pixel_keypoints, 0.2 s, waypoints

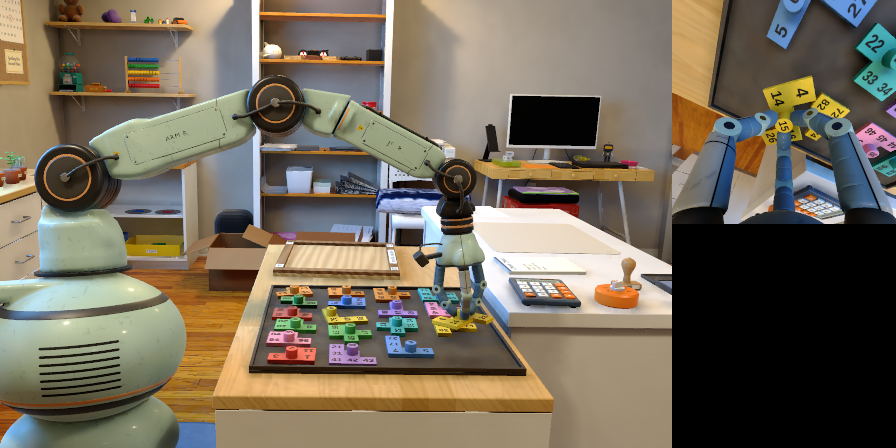R 241 162 1181, 10 99 14, 1 -14 99, 17, tips 0 -16 147, 14 9 146, -14 8 146. Base. Camera 1197, 2 -98 -21

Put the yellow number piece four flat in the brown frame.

R610524537612617540613613526t500507497i493494496m507496497 B500499500
